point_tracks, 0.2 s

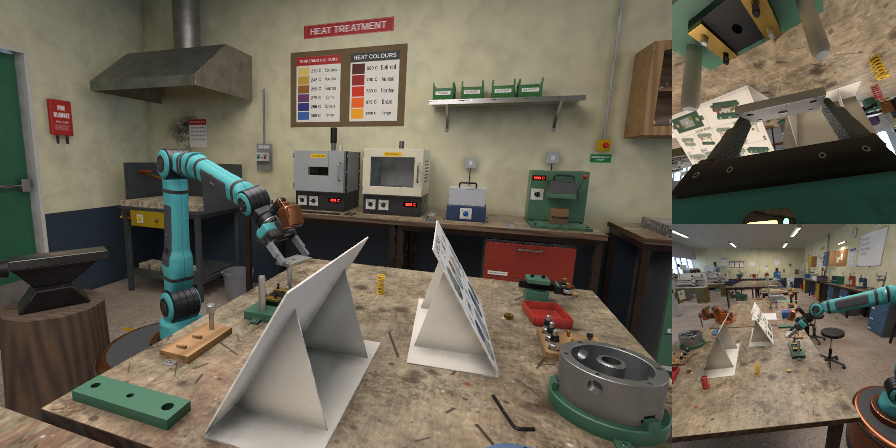R -126 98 1143, 59 76 -26, 54 -13 83, 99. Base. Camera 445, 2 -99 -17
0: (270.9, 225.0, 1.174)
1: (279.6, 260.0, 1.093)
2: (304.9, 251.8, 1.192)
base: (0.000, 0.000, 0.000)

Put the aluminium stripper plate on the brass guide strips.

0: (255.0, 235.9, 1.158)
1: (269.9, 271.0, 1.090)
2: (288.9, 261.7, 1.190)
